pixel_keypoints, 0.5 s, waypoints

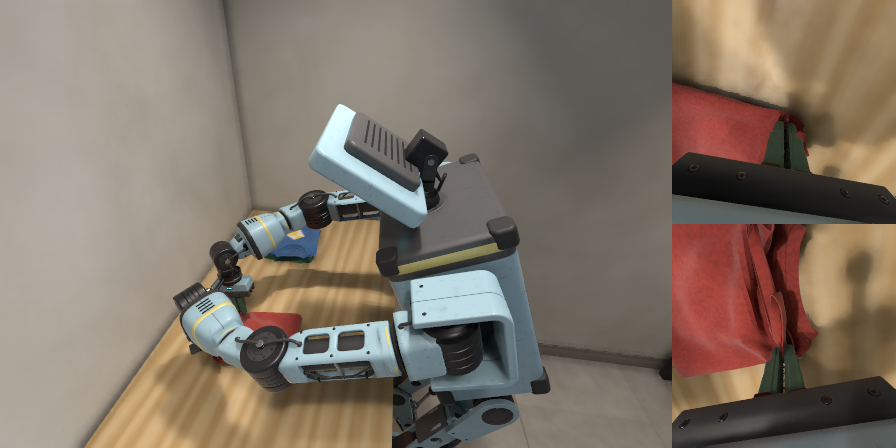R -300 276 1119, 13 88 45, -98 5 18, 4. L -326 359 988, 13 81 57, -98 3 19, 4. Base. Camera 1650, 1 -84 -54

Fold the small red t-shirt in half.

R392581500412626496392626503 L365645503369686506391687498
